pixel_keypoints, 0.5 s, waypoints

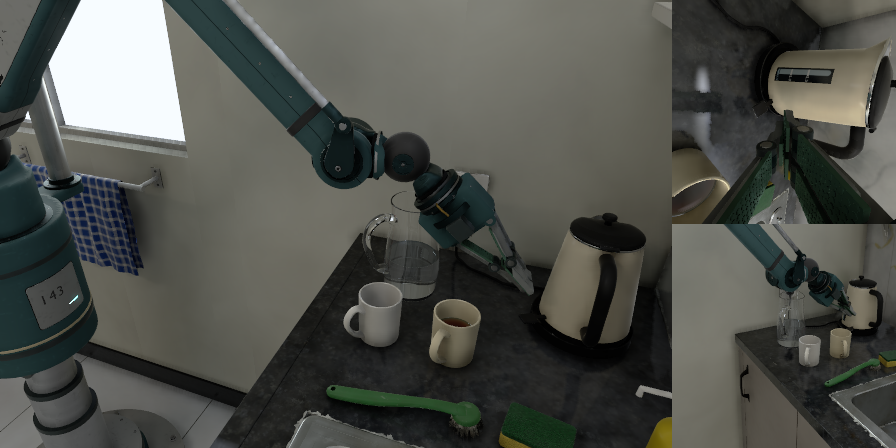R 329 97 864, 70 69 17, 66 -55 -50, 0. Camera 640, -1 -88 -48

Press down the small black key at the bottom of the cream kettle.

R644532522681604523693593520
